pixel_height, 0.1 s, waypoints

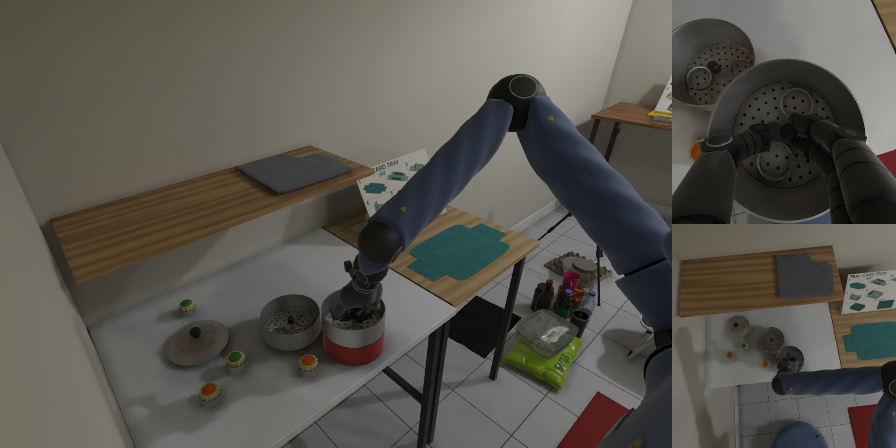R 18 741 816, -15 90 42, 93 -1 36, 8, tips 0 -14 175, 15 14 177, -15 17 178. Base. Camera 851, -2 49 87, 100 3 0

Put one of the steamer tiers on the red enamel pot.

R351314108500500500492t500511495i500492497m500490497 B500500500
